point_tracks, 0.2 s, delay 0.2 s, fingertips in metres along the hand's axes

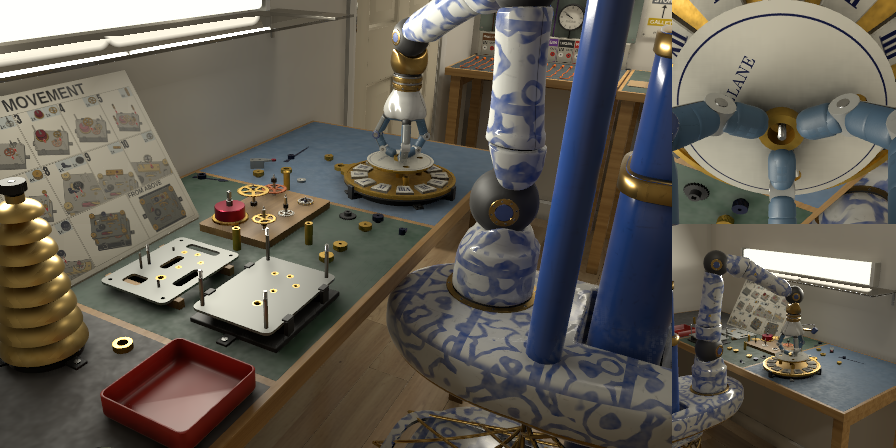R 139 -140 1327, -3 91 42, 87 23 -43, 21, tips 0 -19 132, 16 8 132, -17 8 132. Base. Camera 1269, 2 -91 -41
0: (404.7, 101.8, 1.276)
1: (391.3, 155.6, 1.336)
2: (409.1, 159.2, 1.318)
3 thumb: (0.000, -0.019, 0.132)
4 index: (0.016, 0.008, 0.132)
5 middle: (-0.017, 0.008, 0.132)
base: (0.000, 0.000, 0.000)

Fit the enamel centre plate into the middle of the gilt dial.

0: (404.7, 104.6, 1.279)
1: (394.4, 158.8, 1.335)
2: (405.8, 161.1, 1.324)
3 thumb: (0.000, -0.010, 0.126)
4 index: (0.007, 0.001, 0.125)
5 middle: (-0.007, -0.001, 0.124)
